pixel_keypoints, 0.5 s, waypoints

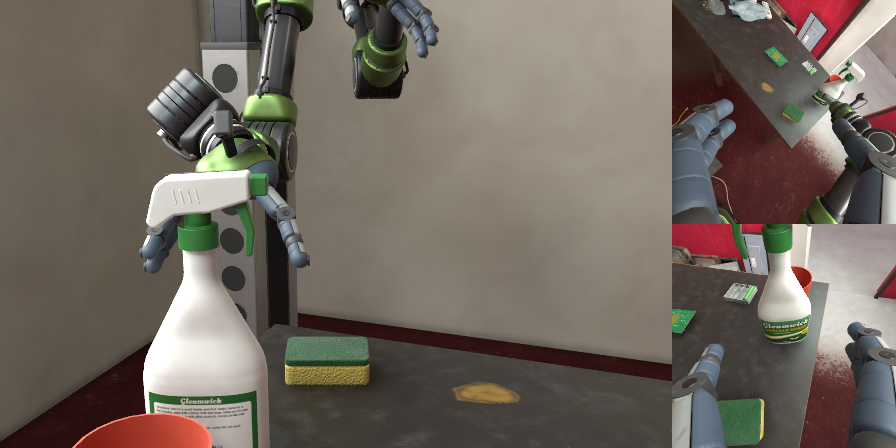R -111 30 677, -1 76 -65, -100 -1 0, 126, tips 0 -75 145, 12 73 147, -12 74 147. L 75 -268 928, 13 80 -59, -87 -19 -45, 104, tips 0 61 145, 12 -60 147, -12 -60 147. Camera 364, 0 -97 -25

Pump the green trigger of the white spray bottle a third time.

done
